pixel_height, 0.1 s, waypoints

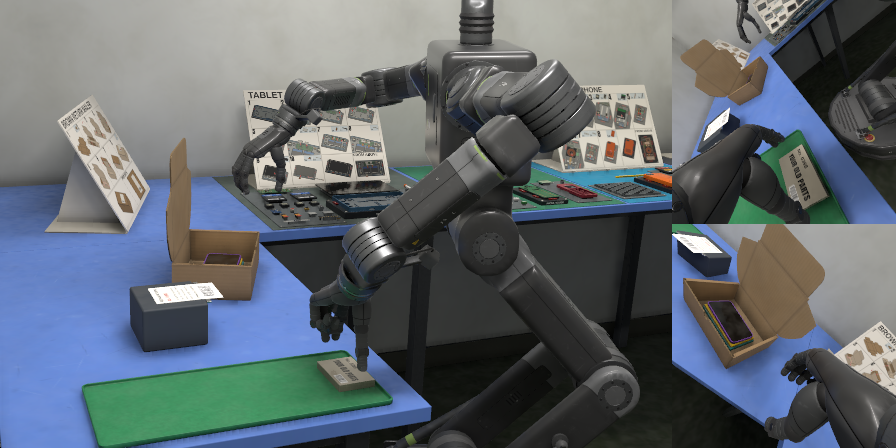R -147 480 1943, 0 100 0, -90 0 -43, 62, tips 15 8 124, 21 85 125, 4 85 125, -12 86 121, -27 88 109. L 38 569 1281, 0 100 1, 41 1 -91, 96, tips 15 11 123, 23 -105 124, 6 -105 125, -10 -40 66, -21 -39 59. Base. Camera 623, 1 28 96, 100 -4 0

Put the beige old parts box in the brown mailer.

R261186143500499501499t500500500i500500500m500500500r500500500 L344364026500500500500t500500500i500500500m500500500r500500499l501500499 B500500500
